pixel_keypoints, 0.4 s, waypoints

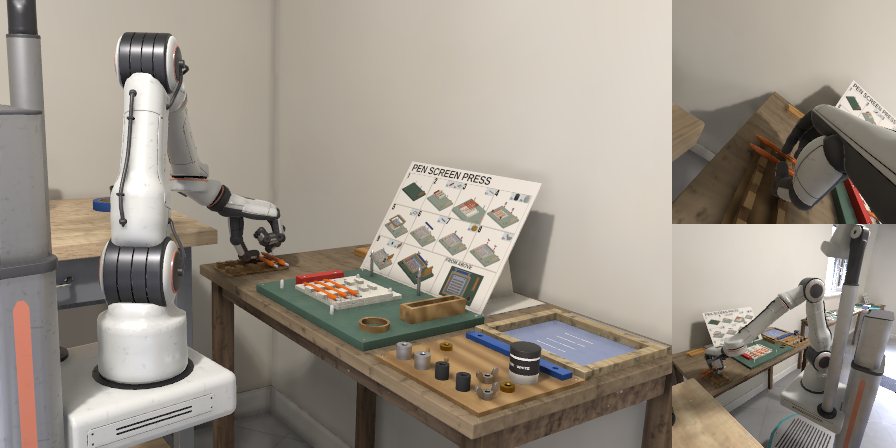R -177 80 1776, 21 92 33, 81 -36 47, 6, tips 24 47 155, 26 87 156, 9 62 106, -14 57 94, -31 56 84. Base. Camera 455, 3 -98 -20

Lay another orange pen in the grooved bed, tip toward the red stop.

R415488502422559501433551503t500500500i500500500m500500500r500500500l500500500
